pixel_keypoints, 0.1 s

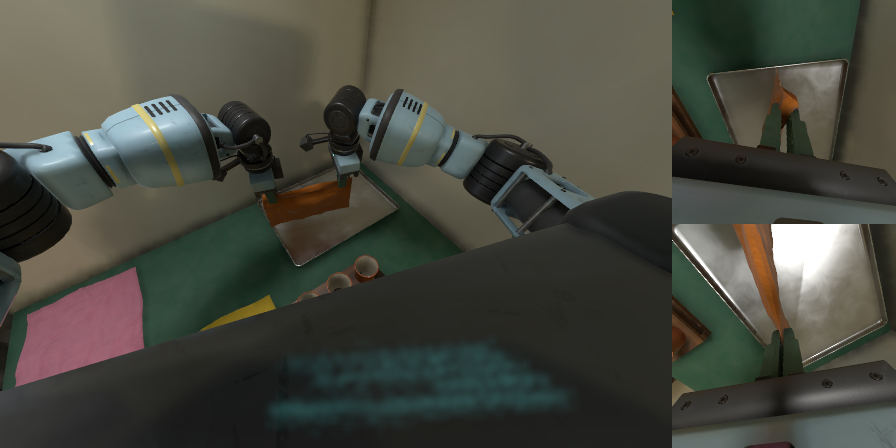R 15 -117 621, -2 51 86, -27 -83 48, 2. L -168 -71 587, -2 49 87, -27 -84 47, 9. Base. Camera 608, 0 -58 -81

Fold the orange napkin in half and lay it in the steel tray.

R506383505505440501503428507 L423407503436453500436461506 B500500500
